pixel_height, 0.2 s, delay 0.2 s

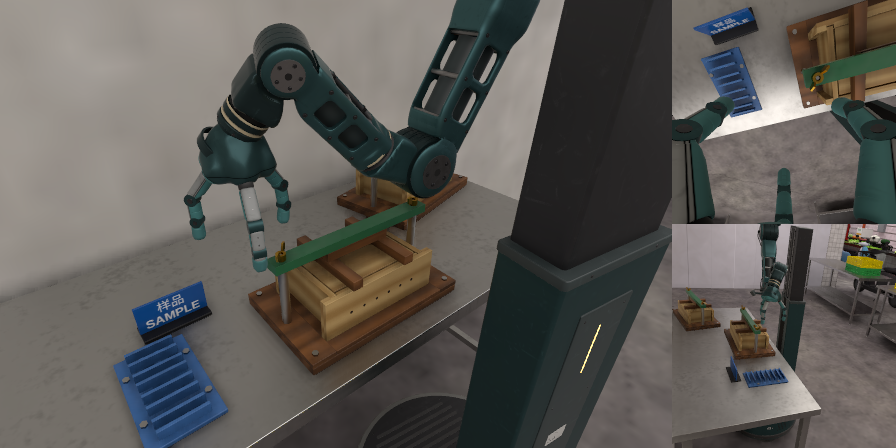R -130 313 508, 0 100 0, 99 0 -14, 126, tips 0 -72 153, 60 35 154, -62 36 153. Base. Camera 573, -1 51 86, 100 2 0

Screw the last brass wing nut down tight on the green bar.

R232207308500500500502t500500500i502501500m500500500 B500500500
